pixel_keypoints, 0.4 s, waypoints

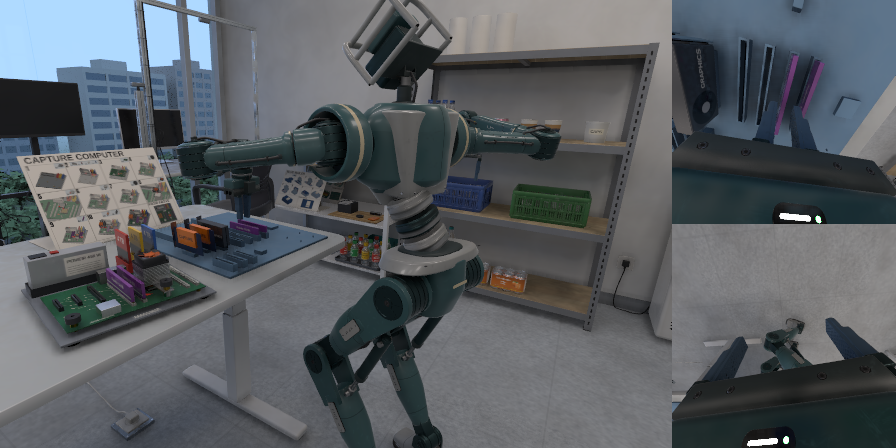R 469 -183 1472, -4 96 28, 91 15 -38, 110. L -299 -30 1250, -2 96 28, 57 -22 79, 20. Base. Camera 413, 3 -96 -28

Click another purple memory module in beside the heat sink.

R626379500 L407444507412496507403501507
